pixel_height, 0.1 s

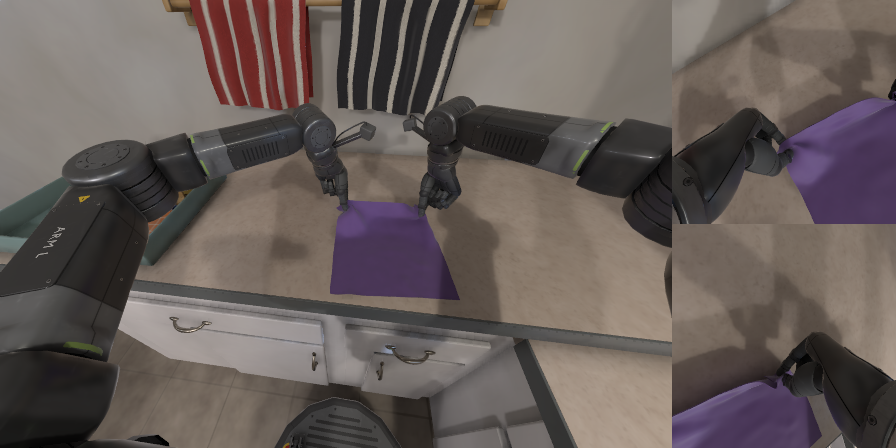R 211 375 436, -38 88 -28, 78 47 42, 0, tips 5 46 121, 17 50 124, 7 45 63, -10 43 56, -22 42 51. L 21 376 459, 20 91 -37, -12 -35 -93, 0, tips 16 -41 123, 17 -54 124, 6 -45 63, -10 -43 56, -22 -42 51. Base. Head 8 42. Camera 429, 0 70 72, 100 1 0

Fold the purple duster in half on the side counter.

R417206054501500500500t511504500i501494498m500499501r500500500l500500500 L344201054500500500500t500492497i501507497m500500500r500500500l501501501 B500500500
